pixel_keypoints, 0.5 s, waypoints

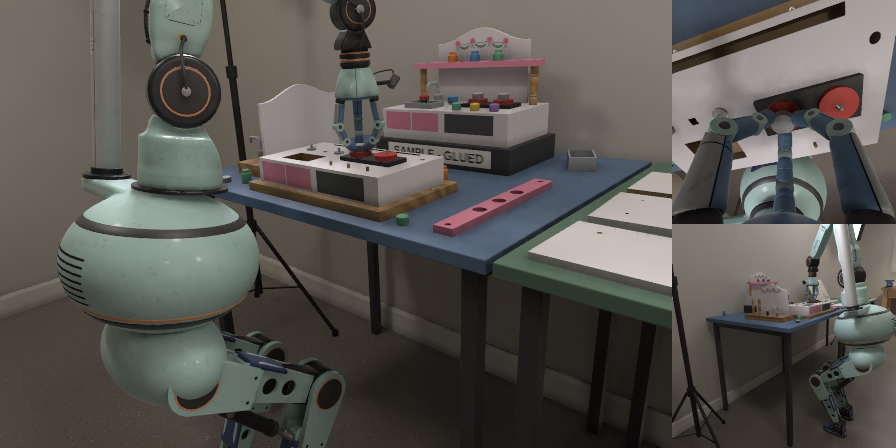R 48 -165 1058, 7 94 33, -3 33 -94, 20, tips 0 -20 147, 15 9 146, -13 9 146. Base. Camera 1060, -7 -94 -32

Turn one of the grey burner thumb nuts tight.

R519287500523376493521379507t500529483i468481474m530477474 B500500500
